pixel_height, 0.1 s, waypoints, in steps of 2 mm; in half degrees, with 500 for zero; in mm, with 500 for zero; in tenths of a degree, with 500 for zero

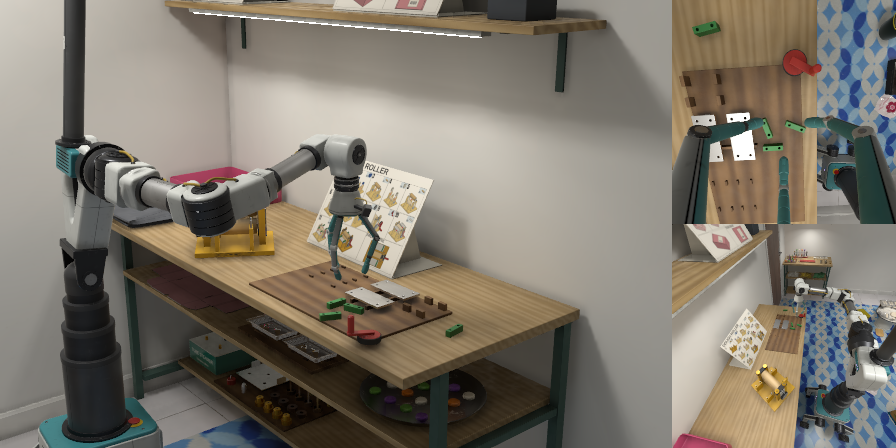R 19 722 1966, -1 100 1, -100 -1 -8, 71, tips 0 -43 200, 37 21 199, -36 20 199. Base. Camera 1663, 0 29 96, 100 1 0

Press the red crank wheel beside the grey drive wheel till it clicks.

R359290458499501499501i500500501m500500500 B500499500
